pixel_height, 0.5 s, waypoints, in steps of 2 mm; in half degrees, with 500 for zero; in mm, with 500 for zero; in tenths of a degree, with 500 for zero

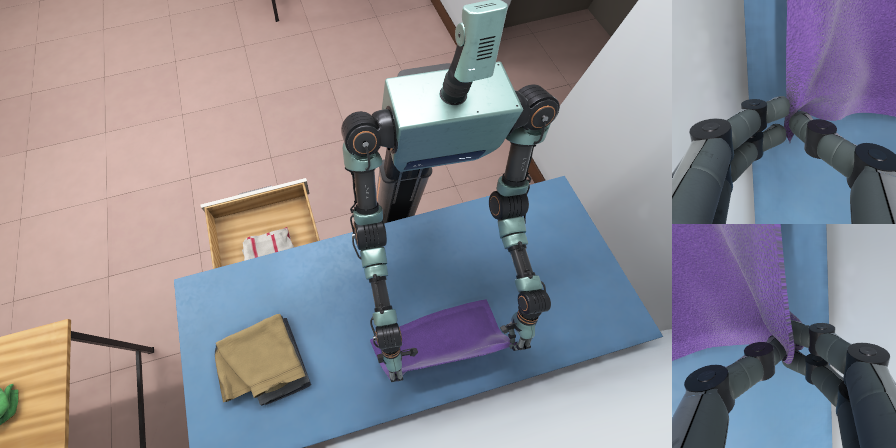R 152 1371 45, 15 90 -41, 16 -43 -89, 0, tips 0 -5 146, 12 7 146, -12 5 146. L 577 1374 140, 3 90 -43, -21 43 88, 0, tips 0 13 145, 12 -3 147, -12 -5 146. Base. Camera 2301, -3 91 40, 100 4 0

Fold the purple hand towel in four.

R392371460497492499500t500528482i500479490m500479489 L509331459497492501500t500473485i500524486m500522488 B500500500
